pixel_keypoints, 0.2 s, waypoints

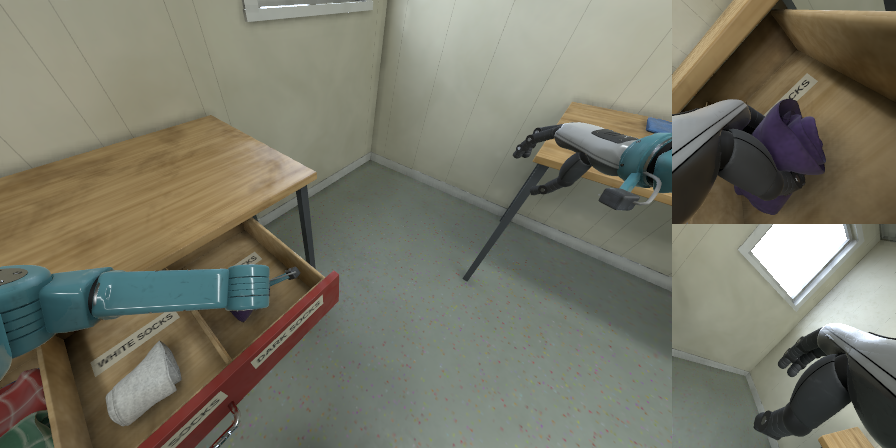R 359 -99 446, -8 26 96, -15 -96 25, 59, tips 15 10 124, 21 84 125, 4 84 125. L -207 184 588, 1 71 70, 73 48 -49, 23, tips 16 -30 124, 21 -68 126, 4 -68 125. Base. Head 0 45. Camera 1227, 0 -71 -71

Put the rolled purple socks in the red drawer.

R765358501699451499683390502t500500500i500500500m500501500 L400570502422622496409601508t500512500i500493500m500493500 B500500500
